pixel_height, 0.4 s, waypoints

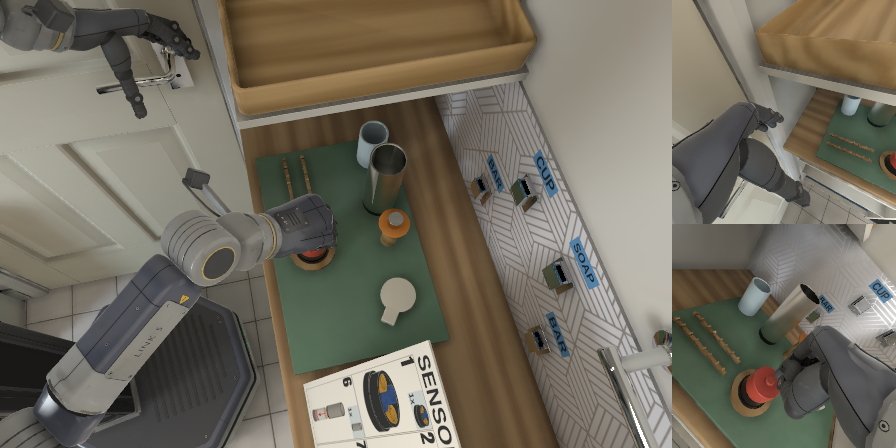R -24 685 261, 15 99 9, 83 -17 53, 0, tips 22 45 81, 17 48 125, 7 44 75, -10 40 66, -22 39 60. L -229 544 434, 38 90 -22, -49 -1 -87, 96, tips 15 12 123, 21 -106 124, 4 -106 125, -13 -107 122, -28 -104 102. Base. Camera 786, 2 93 37, 100 -2 0

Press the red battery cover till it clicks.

R311236074t500500500i500500501m500499501r500500500l500500501 L165079241 B500500500
